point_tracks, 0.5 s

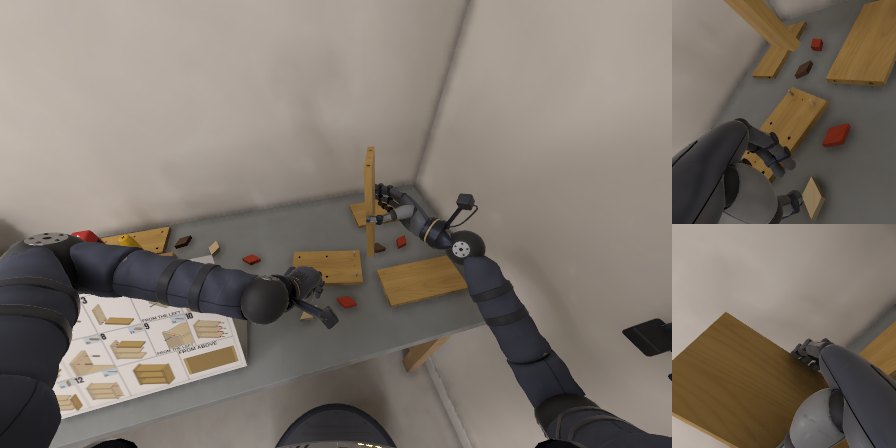R 88 -49 584, -99 -10 13, 16 -65 74, 96, tips 14 -11 121, 21 119 116, 3 119 116, -13 119 115, -28 112 97. L -60 184 583, 0 68 73, -36 68 -64, 21, tips 15 -29 124, 24 -65 125, 6 -65 125, -10 -40 66, -21 -39 60. Base. Head 0 47. Camera 673, 0 -68 -73
0: (422.0, 207.3, 0.569)
1: (369.8, 217.8, 0.541)
2: (372.1, 189.7, 0.627)
3: (0.014, -0.011, 0.121)
4: (0.021, 0.119, 0.116)
5: (0.003, 0.119, 0.116)
6: (-0.013, 0.119, 0.115)
7: (-0.028, 0.112, 0.097)
10: (305.9, 272.5, 0.495)
11: (306.8, 306.4, 0.570)
12: (313.9, 291.4, 0.596)
13: (0.015, -0.029, 0.124)
14: (0.024, -0.065, 0.125)
15: (0.006, -0.065, 0.125)
16: (-0.010, -0.040, 0.066)
17: (-0.021, -0.039, 0.060)
base: (0.000, 0.000, 0.000)
head: (0.001, 0.821)

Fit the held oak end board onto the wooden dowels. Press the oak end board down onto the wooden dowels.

0: (406.0, 231.3, 0.648)
1: (364.2, 247.4, 0.601)
2: (360.0, 214.1, 0.679)
3: (0.016, 0.015, 0.125)
4: (0.021, 0.105, 0.121)
5: (0.004, 0.114, 0.118)
6: (-0.013, 0.114, 0.117)
10: (305.8, 272.6, 0.495)
11: (306.7, 306.5, 0.570)
12: (313.9, 291.5, 0.596)
13: (0.016, -0.029, 0.125)
16: (-0.010, -0.041, 0.066)
head: (-0.001, 0.821)
